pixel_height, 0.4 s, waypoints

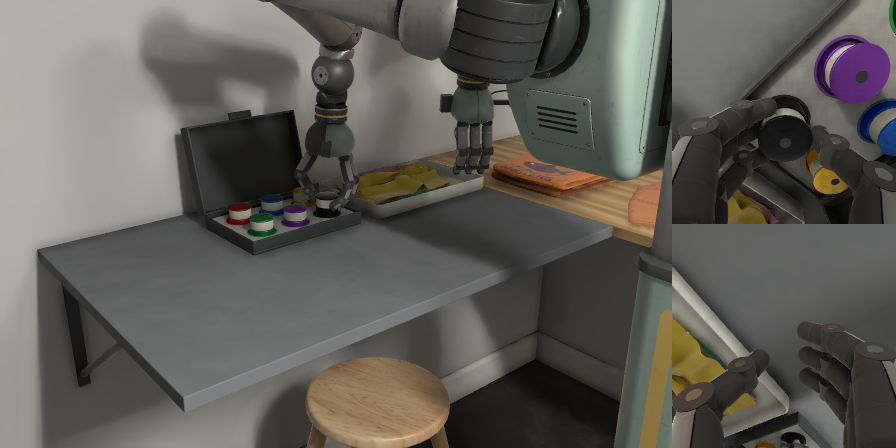R 243 364 1290, -1 99 11, 11 11 -99, 24, tips 0 -21 145, 23 20 147, 0 20 147, -23 19 147. L -21 425 1270, -6 100 1, -99 -6 14, 39, tips 0 30 145, 23 -15 146, 0 -28 146, -23 -16 146. Base. Camera 479, 0 35 94, 100 1 0

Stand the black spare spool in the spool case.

R465161115500500500501t500500500i500500500m500500500r500500500 L326200045500500500485t500489497i500506498m500506498r500505499 B500500500
